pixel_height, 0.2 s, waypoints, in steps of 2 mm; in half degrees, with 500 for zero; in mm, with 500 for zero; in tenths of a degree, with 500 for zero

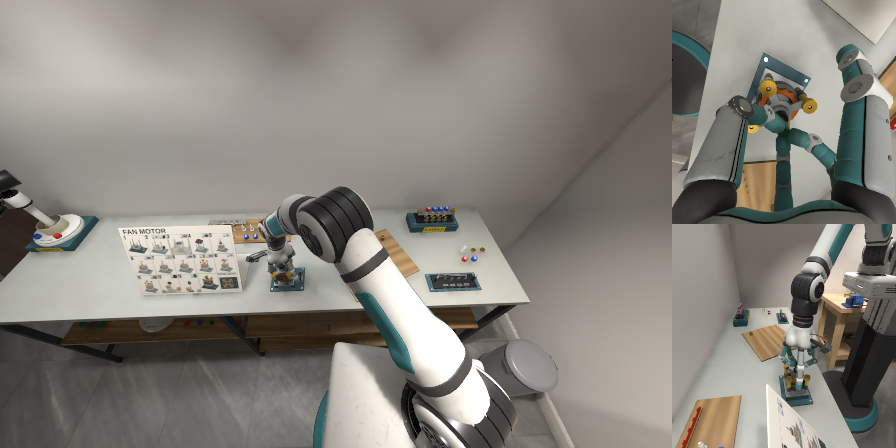R -220 821 491, -10 99 8, 42 -3 91, 9, tips 0 -12 132, 89 -29 145, 7 11 130, -9 10 132, -100 -32 140. Base. Camera 1808, 0 76 65, 100 0 0

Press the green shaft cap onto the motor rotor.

R279262494500500500491t500517484i498501501m492488488r511486485l501500501 B500500500
